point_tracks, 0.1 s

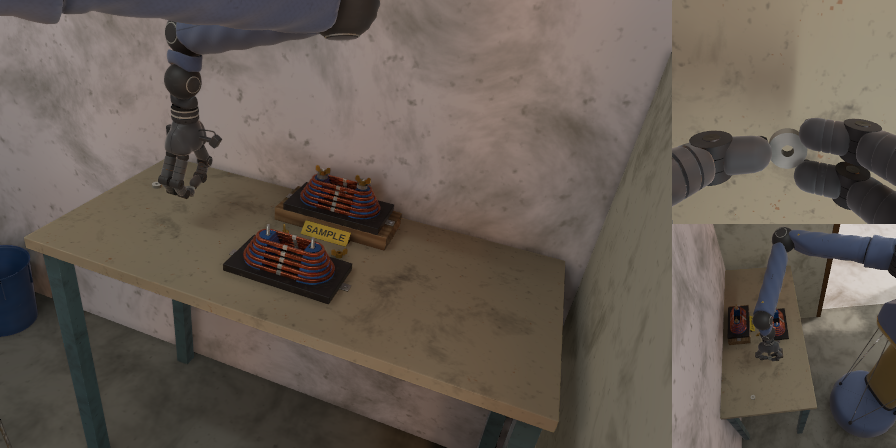R -347 -81 1278, -9 85 52, -38 46 -81, 16, tips 0 -20 158, 15 19 160, -15 18 160. Base. Camera 702, 9 -86 -51
0: (185.9, 142.3, 1.216)
1: (193.2, 186.1, 1.292)
2: (184.3, 192.2, 1.264)
3: (0.000, -0.020, 0.158)
4: (0.015, 0.019, 0.160)
5: (-0.015, 0.018, 0.160)
base: (0.000, 0.000, 0.000)

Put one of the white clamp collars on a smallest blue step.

0: (204.9, 145.1, 1.174)
1: (209.4, 191.8, 1.244)
2: (204.3, 195.4, 1.227)
3: (0.000, -0.018, 0.157)
4: (0.015, 0.017, 0.159)
5: (-0.015, 0.016, 0.159)
